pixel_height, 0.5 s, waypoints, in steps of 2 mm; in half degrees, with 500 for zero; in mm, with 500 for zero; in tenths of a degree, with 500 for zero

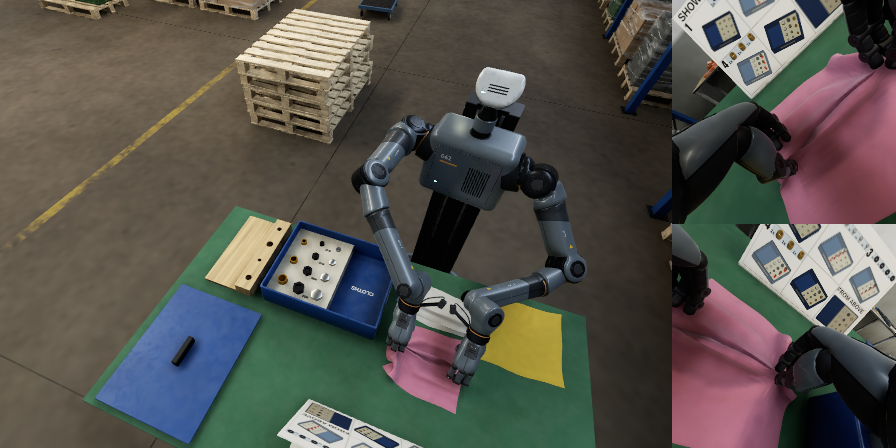R 236 1108 464, 0 100 2, -43 2 -90, 0, tips 17 43 124, 25 58 124, 6 53 126, -13 49 121. L 400 1128 394, 1 100 0, 44 0 90, 27, tips 17 -26 124, 26 -72 125, 6 -67 125, -14 -68 121. Base. Camera 1985, 2 76 65, 100 -3 0

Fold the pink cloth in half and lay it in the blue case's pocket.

R399342439500500500501t501512496i499496499m500494497r500500500 L453367427501500499485t500491500i500502500m500510500r501511500 B500500500
